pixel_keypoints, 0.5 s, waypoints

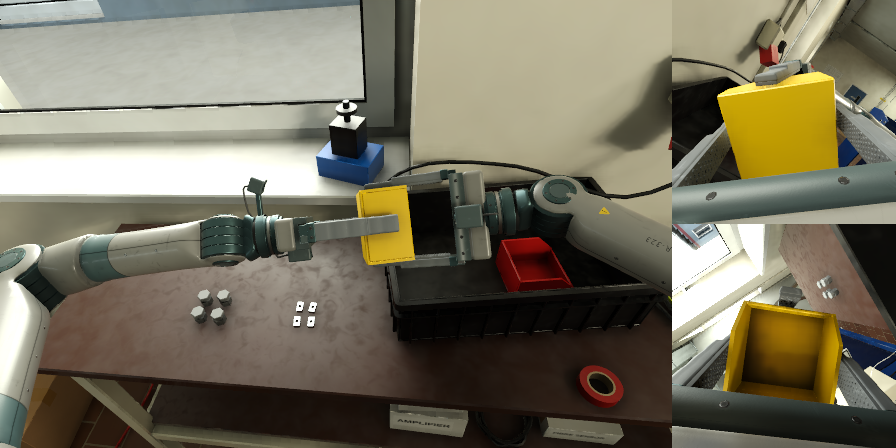R 66 2 635, -95 10 30, 11 99 2, 110. L 78 -2 628, 99 -11 -2, -2 2 -100, 128. Camera 684, -9 -72 -68

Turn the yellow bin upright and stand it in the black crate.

R648471490562441498580550506 L422519500
